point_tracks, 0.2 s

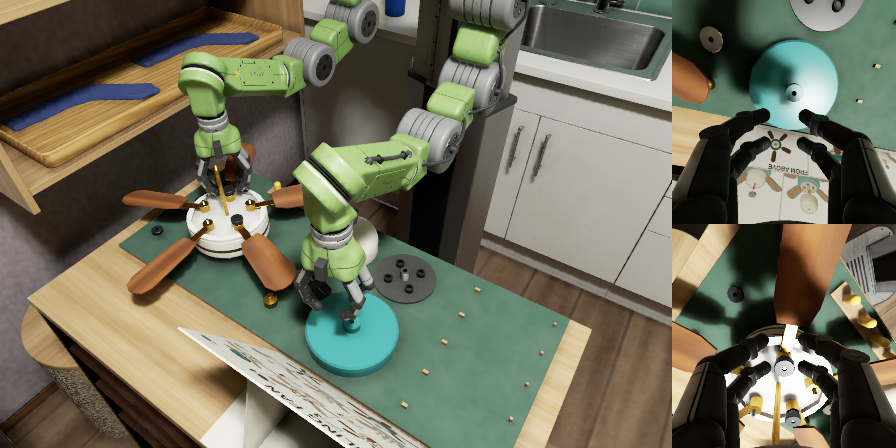R -237 -89 1082, 3 72 69, 98 -17 13, 32, tips 19 -24 146, 18 24 147, -18 24 146, -18 -24 146. L -1 125 806, 3 72 69, 91 26 -31, 31, tips 19 23 146, 18 -24 147, -18 -23 146, -18 24 147. Base. Camera 786, -3 -72 -69
0: (216.0, 136.4, 0.999)
1: (215.0, 184.3, 1.079)
2: (238.8, 180.6, 1.085)
3: (0.019, -0.024, 0.146)
4: (0.018, 0.024, 0.147)
5: (-0.018, 0.024, 0.146)
6: (-0.018, -0.024, 0.146)
10: (331.8, 248.8, 0.723)
11: (348.6, 304.1, 0.798)
12: (320.1, 294.5, 0.814)
13: (0.019, 0.023, 0.146)
14: (0.018, -0.024, 0.147)
15: (-0.018, -0.023, 0.146)
16: (-0.018, 0.024, 0.147)
base: (0.000, 0.000, 0.000)

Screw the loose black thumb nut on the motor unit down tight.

0: (213.0, 137.1, 0.997)
1: (214.9, 187.1, 1.071)
2: (232.3, 179.5, 1.089)
3: (0.019, -0.019, 0.146)
4: (0.018, 0.019, 0.147)
5: (-0.018, 0.019, 0.146)
6: (-0.018, -0.019, 0.146)
10: (331.8, 248.8, 0.723)
11: (348.7, 304.0, 0.798)
12: (320.1, 294.5, 0.814)
14: (0.018, -0.023, 0.147)
16: (-0.018, 0.024, 0.146)
